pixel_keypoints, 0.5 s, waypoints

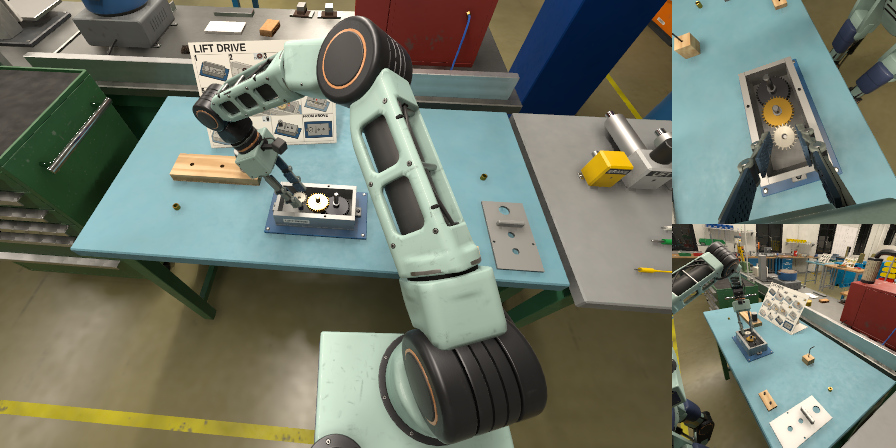R -105 -81 777, 47 53 71, -13 83 -53, 42. Base. Camera 693, 0 -54 -84

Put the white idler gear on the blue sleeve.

R432410508462444504458467511 B500500500
